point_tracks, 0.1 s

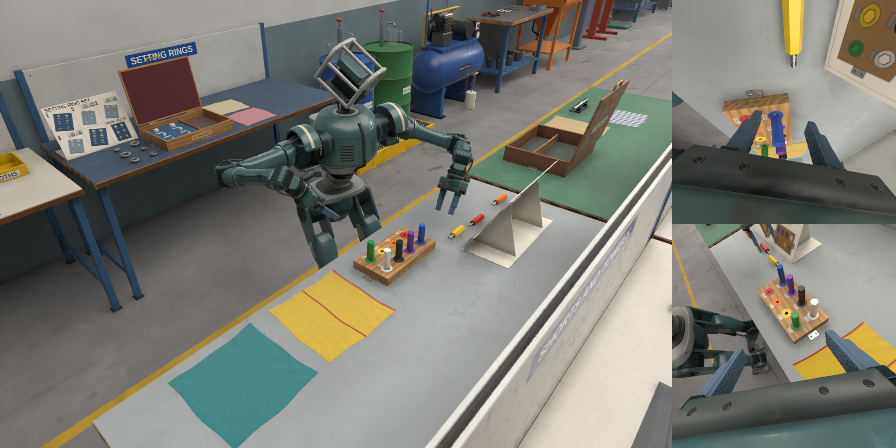R -26 -53 1536, 67 42 62, 40 50 -77, 110. L 419 -56 1784, -29 95 12, 50 25 -83, 61. Base. Camera 1889, -3 -84 -54
0: (301.3, 190.2, 1.462)
1: (319.8, 197.8, 1.586)
2: (334.8, 216.6, 1.487)
10: (453.7, 178.5, 1.769)
11: (451.2, 210.9, 1.750)
12: (436.8, 206.1, 1.817)
base: (0.000, 0.000, 0.000)

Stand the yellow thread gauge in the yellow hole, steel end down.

0: (301.3, 190.2, 1.462)
1: (319.7, 197.8, 1.586)
2: (334.7, 216.5, 1.487)
10: (459.9, 180.0, 1.783)
11: (457.0, 212.2, 1.766)
12: (440.8, 206.5, 1.827)
